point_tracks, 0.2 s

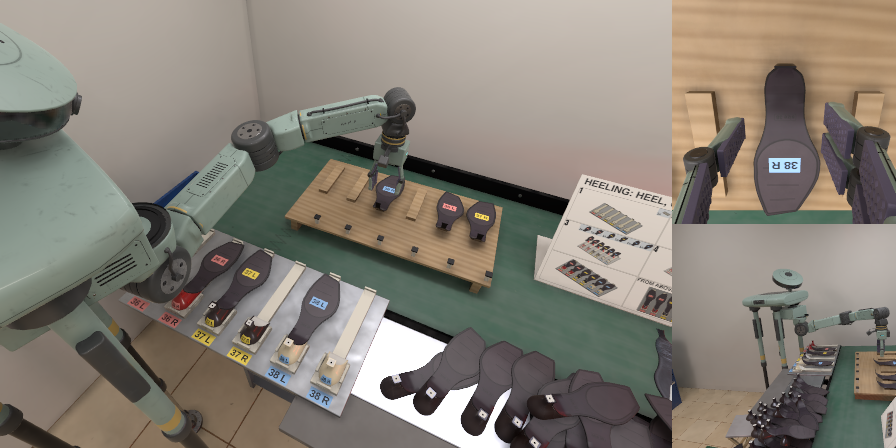R 144 -113 1036, -4 72 70, -91 -31 27, 62. Base. Camera 783, 3 -71 -70
0: (390.3, 149.0, 0.953)
1: (397.7, 188.3, 1.025)
2: (371.0, 180.5, 1.047)
base: (0.000, 0.000, 0.000)

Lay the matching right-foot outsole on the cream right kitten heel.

0: (391.0, 148.3, 0.955)
1: (398.5, 187.3, 1.029)
2: (371.9, 179.5, 1.051)
